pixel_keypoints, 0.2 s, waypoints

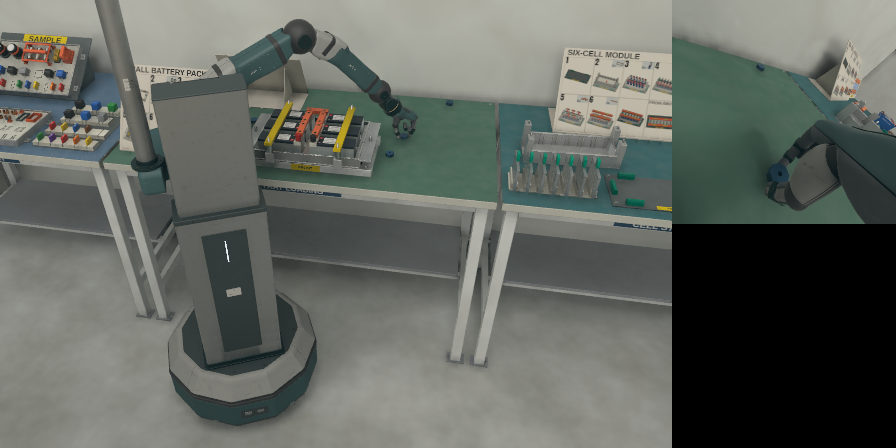R 245 -321 2117, -2 72 70, 96 -19 22, 12, tips 15 28 124, 15 66 125, 7 44 66. Base. Camera 1947, -1 -78 -63

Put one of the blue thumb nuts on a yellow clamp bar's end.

R570308488563352489568350487t501511497i502489497m500500498 B500500500
